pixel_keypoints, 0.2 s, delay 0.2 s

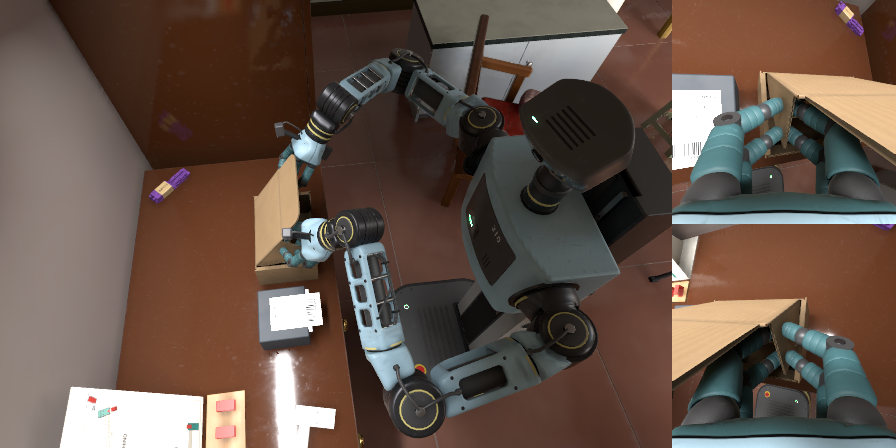R -117 -101 972, -54 69 48, -22 -67 71, 0, tips 19 -9 129, 19 5 127, -19 8 129, -19 -6 129. L -95 51 886, -61 21 76, -2 -97 25, 0, tips 19 7 129, 19 -7 128, -19 -8 129, -19 7 129. Base. Camera 944, 0 -50 -86

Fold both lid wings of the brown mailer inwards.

R493396551458449532456441529t500507497i500494498m500488494r500514492 L507532557464537530463550528t500493497i500513494m500514493r500487493 B500500500
